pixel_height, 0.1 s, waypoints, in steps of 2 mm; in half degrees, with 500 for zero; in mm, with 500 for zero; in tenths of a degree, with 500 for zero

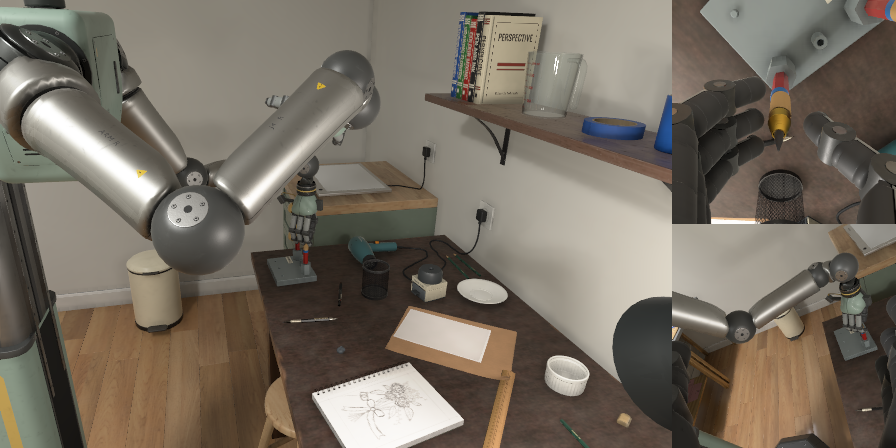R -50 166 944, -35 25 90, 89 38 24, 126, tips 0 -75 145, 23 74 147, 0 74 147, -23 74 147. L -74 616 1374, 1 100 0, 42 0 91, 26, tips 0 23 145, 23 -21 147, 0 -21 147, -23 -21 146. Base. Camera 1520, 1 38 92, 100 -3 0

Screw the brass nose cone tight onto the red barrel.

R307116677 L305237452500446500501t500500500i500500500m500499500r500501500 B500500500
